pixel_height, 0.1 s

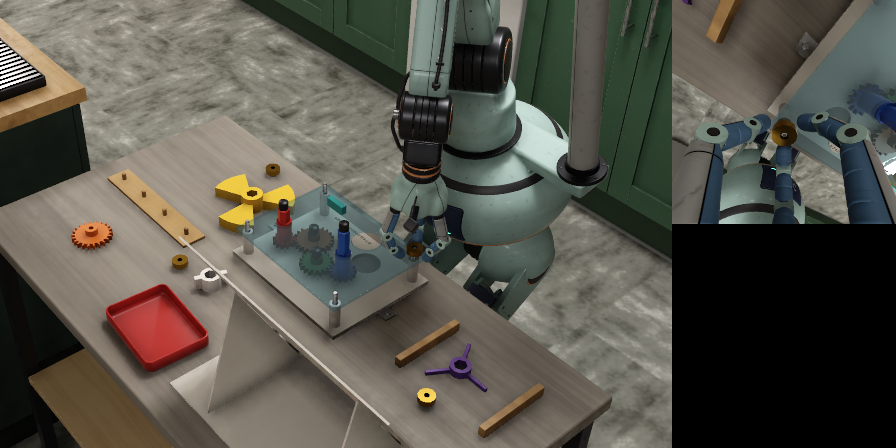R 149 1045 1247, 1 100 0, -75 0 67, 33, tips 0 -25 146, 22 12 147, -21 12 146. Base. Camera 1115, 1 63 78, 100 -2 0

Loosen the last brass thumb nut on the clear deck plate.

R414246071501558501484t500507499i492496499m507496500 B500500500
